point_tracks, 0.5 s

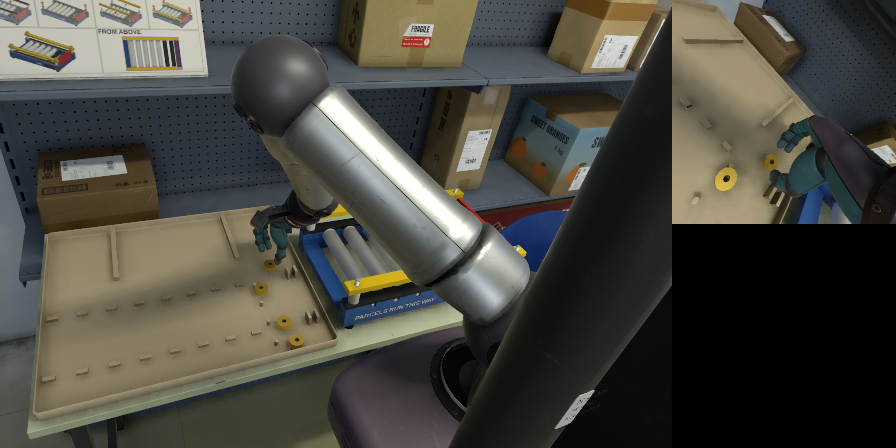R -136 58 1002, -12 80 59, -61 -53 59, 34, tips 15 22 124, 24 71 126, 6 71 125, -10 40 66, -21 39 60. Base. Camera 710, 13 -80 -59
0: (272.9, 203.8, 0.931)
1: (277.3, 258.2, 0.986)
2: (263.6, 243.6, 1.018)
3: (0.015, 0.022, 0.124)
4: (0.024, 0.071, 0.126)
5: (0.006, 0.071, 0.125)
6: (-0.010, 0.040, 0.066)
7: (-0.021, 0.039, 0.060)
base: (0.000, 0.000, 0.000)

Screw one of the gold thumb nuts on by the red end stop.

0: (272.3, 213.1, 0.943)
1: (276.7, 266.2, 0.998)
2: (263.2, 251.5, 1.030)
4: (0.024, 0.072, 0.125)
5: (0.006, 0.072, 0.125)
7: (-0.021, 0.039, 0.059)
